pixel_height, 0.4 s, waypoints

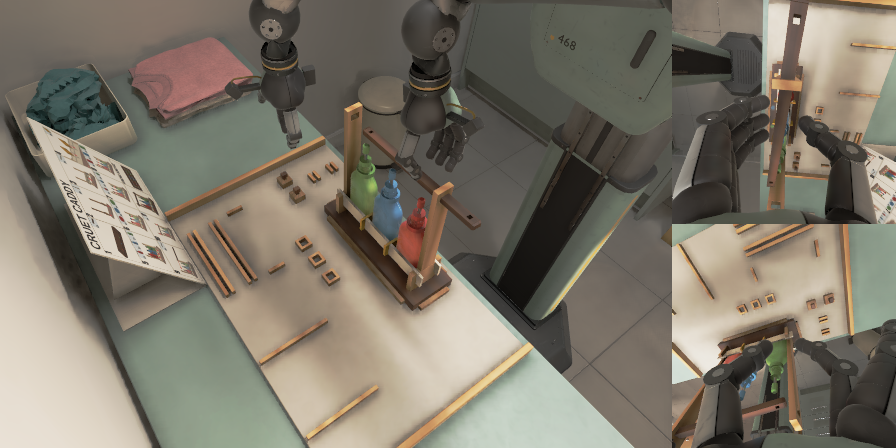R -96 632 688, 0 100 -1, -35 1 94, 25, tips 0 -22 144, 23 102 129, 0 20 146, -23 103 129. L 149 594 568, 12 99 -11, -81 4 -58, 34, tips 0 26 145, 23 -25 146, 0 -25 146, -23 -25 147. Base. Camera 949, -1 80 60, 100 1 0

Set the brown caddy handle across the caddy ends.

R287132316500500500501t500499500i500500500m500500500r500500500 L427171333502507502495t500496499i500501500m500501500r500502500 B500500500
